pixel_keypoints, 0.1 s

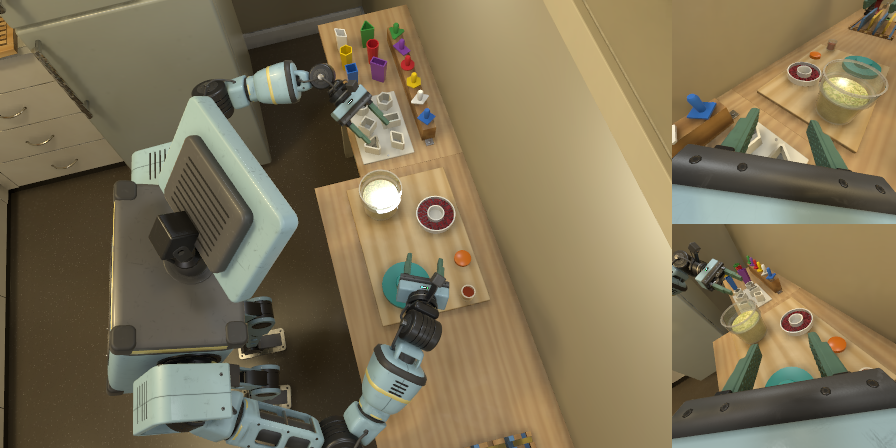R 210 90 1337, 16 -64 75, 98 17 -7, 63. L 111 -259 1561, 71 69 14, -69 72 -7, 64. Base. Camera 1456, -8 -40 -91

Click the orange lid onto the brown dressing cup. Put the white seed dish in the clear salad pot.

R587606512576547513609559511 L522321494538387495561357495 B500500500
